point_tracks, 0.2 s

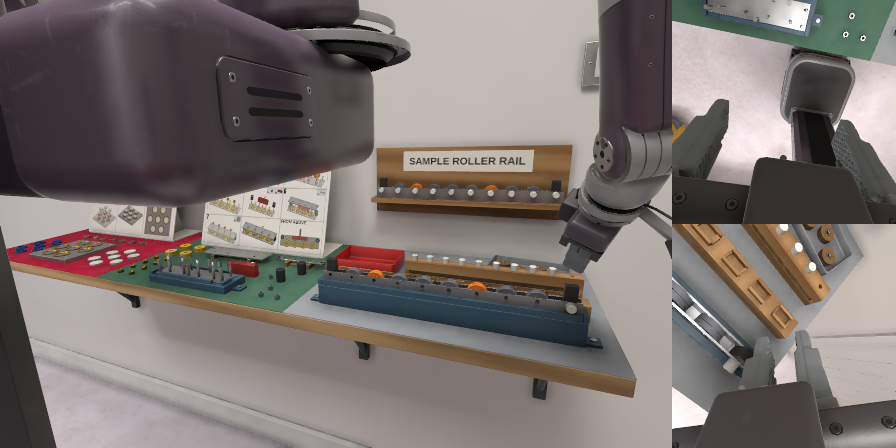R 365 47 562, 24 57 79, 69 -67 27, 22. L -304 -144 701, 4 97 24, 91 6 -40, 94. Base. Camera 326, -4 -97 -24
0: (605.8, 206.6, 0.468)
1: (572.4, 264.6, 0.557)
2: (587.0, 245.3, 0.568)
10: (162.3, 76.9, 0.672)
11: (195.0, 144.9, 0.678)
12: (149.7, 146.0, 0.724)
base: (0.000, 0.000, 0.000)

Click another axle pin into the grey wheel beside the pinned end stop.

0: (603.5, 197.5, 0.501)
1: (576.7, 253.4, 0.589)
2: (576.4, 230.9, 0.609)
10: (162.2, 76.8, 0.672)
11: (195.0, 144.8, 0.678)
12: (149.7, 146.0, 0.724)
